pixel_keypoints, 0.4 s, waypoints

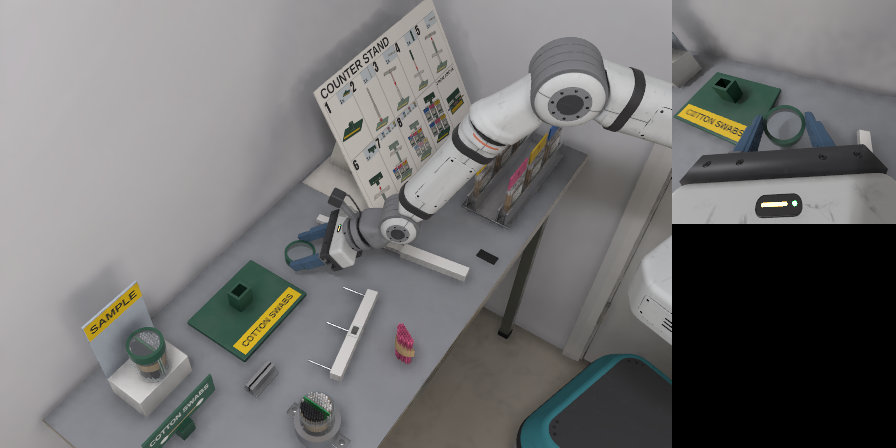R -65 51 1325, -80 27 54, 19 -74 65, 59. Camera 1827, -1 -66 -75

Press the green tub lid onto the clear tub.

R529587375466637382475587381
